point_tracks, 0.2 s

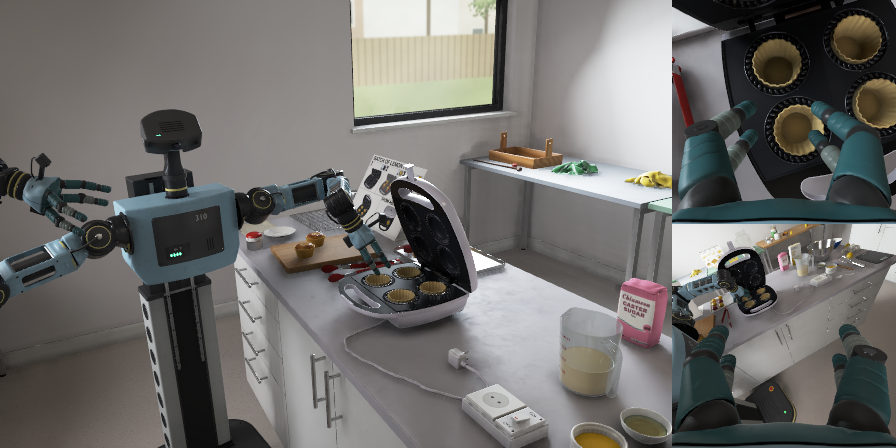R -530 -32 1159, 93 33 18, -1 50 -86, 112, tips 19 -66 131, 19 66 131, -19 66 131, -19 -66 131. L 126 113 1565, 54 78 32, 13 30 -95, 56, tips 19 36 131, 19 -37 131, -19 -39 132, -19 37 131. Base. Camera 700, -5 -95 -30
0: (34.1, 189.4, 1.138)
1: (102.6, 194.4, 1.216)
2: (78.1, 223.5, 1.102)
3: (0.019, -0.066, 0.131)
4: (0.019, 0.066, 0.131)
5: (-0.019, 0.066, 0.131)
6: (-0.019, -0.066, 0.131)
10: (356.7, 229.8, 1.527)
11: (380.8, 266.5, 1.528)
12: (375.5, 257.0, 1.601)
13: (0.019, 0.036, 0.131)
14: (0.019, -0.037, 0.131)
15: (-0.019, -0.039, 0.132)
16: (-0.019, 0.037, 0.131)
base: (0.000, 0.000, 0.000)

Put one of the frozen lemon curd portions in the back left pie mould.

0: (34.0, 189.1, 1.139)
1: (102.5, 194.1, 1.217)
2: (77.9, 223.0, 1.103)
10: (355.6, 222.4, 1.586)
11: (380.0, 256.0, 1.597)
12: (373.8, 248.0, 1.662)
13: (0.019, 0.032, 0.131)
14: (0.019, -0.031, 0.131)
15: (-0.019, -0.033, 0.131)
16: (-0.019, 0.031, 0.131)
